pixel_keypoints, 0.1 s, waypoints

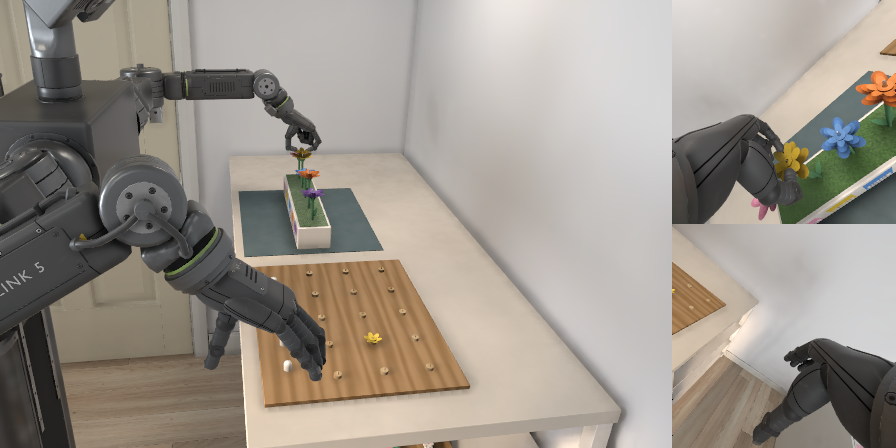R -72 133 594, -4 91 42, 100 0 9, 81, tips 13 -10 103, 18 89 104, 3 90 105, -11 90 102, -24 88 86. L -88 -189 1587, -4 90 42, -98 4 -19, 16, tips 14 -19 91, 14 -58 92, 6 -38 55, -8 -35 50, -18 -34 45. Base. Camera 661, 4 -91 -42

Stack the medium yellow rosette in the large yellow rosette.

R425539499 L467328501462395502470395500t500498499i500505498m500501502r501501501l501500501 B500499500
